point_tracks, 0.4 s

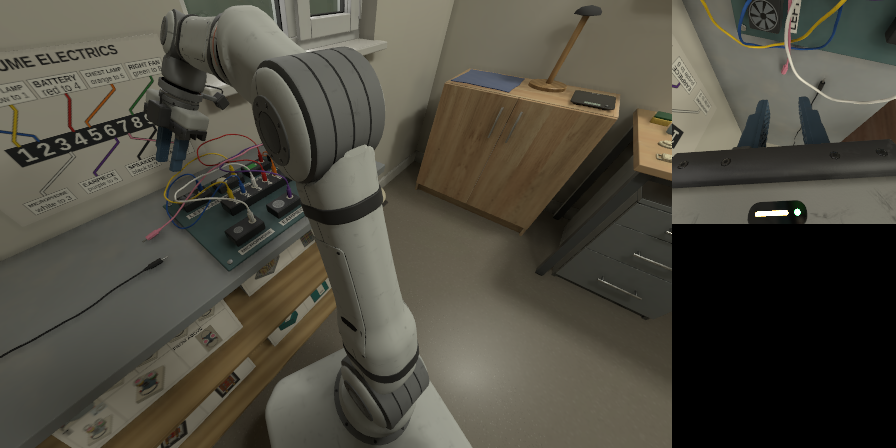R -349 -132 510, -44 79 42, 82 54 -17, 30. Base. Camera 1245, 0 -70 -71
0: (178.2, 102.3, 0.460)
1: (159.7, 153.7, 0.514)
2: (176.7, 165.8, 0.505)
base: (0.000, 0.000, 0.000)

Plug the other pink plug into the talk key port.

0: (182.2, 142.1, 0.504)
1: (157.8, 184.2, 0.547)
2: (165.4, 196.6, 0.524)
